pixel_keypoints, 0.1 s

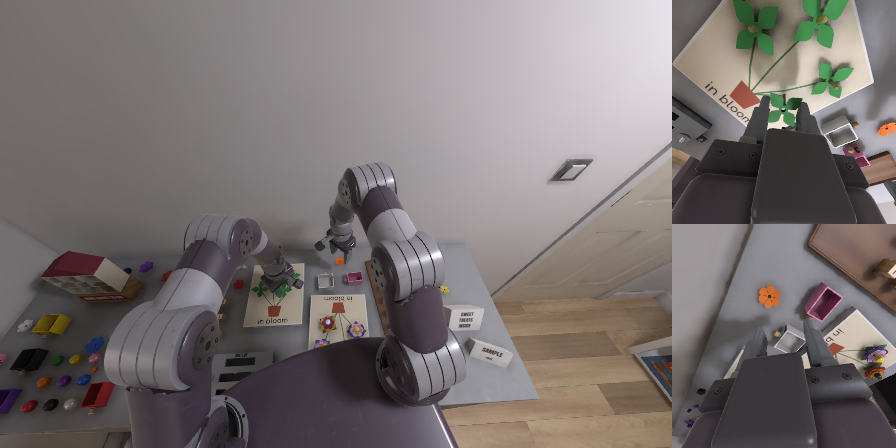R 17 115 898, 0 65 76, 75 50 -43, 53. L -187 228 850, 0 64 77, 67 -57 47, 39. Base. Head -17 50. Camera 872, 0 -64 -77

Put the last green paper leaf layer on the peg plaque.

R504515500496536500511553500 L440571504452588501442602507 B500500500 E501500
